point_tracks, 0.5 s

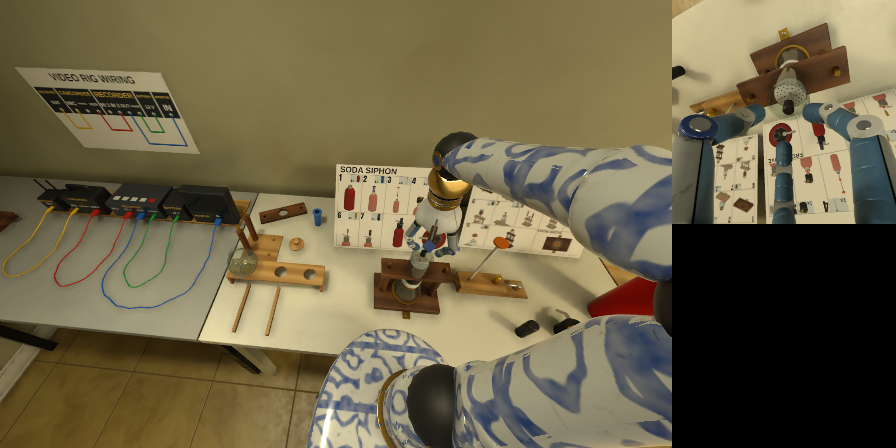R 221 47 601, 11 62 78, -56 -61 56, 42, tips 0 -29 147, 25 14 147, -25 15 147. Base. Camera 1601, 0 -64 -77
0: (439.0, 209.3, 0.508)
1: (438.5, 251.5, 0.584)
2: (418.5, 234.6, 0.619)
3: (0.000, -0.029, 0.147)
4: (0.025, 0.014, 0.147)
5: (-0.025, 0.015, 0.147)
base: (0.000, 0.000, 0.000)

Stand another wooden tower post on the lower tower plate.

3: (0.000, -0.028, 0.147)
4: (0.026, 0.014, 0.147)
base: (0.000, 0.033, 0.000)
